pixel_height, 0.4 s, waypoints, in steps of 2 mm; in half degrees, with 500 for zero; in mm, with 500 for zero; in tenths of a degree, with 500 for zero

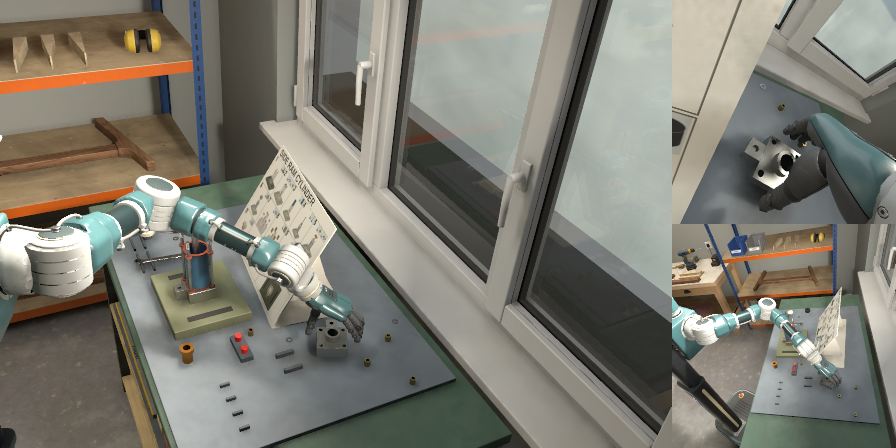R 53 1076 1162, 0 100 -1, 100 0 4, 93, tips 15 -7 124, 21 101 126, 4 101 125, -12 102 122, -28 101 104. Base. Camera 1920, 3 56 83, 100 -6 0

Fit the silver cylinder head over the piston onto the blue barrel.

R331337411500500500499t500500500i500499500m500500500r500500500l500500500 B500500500
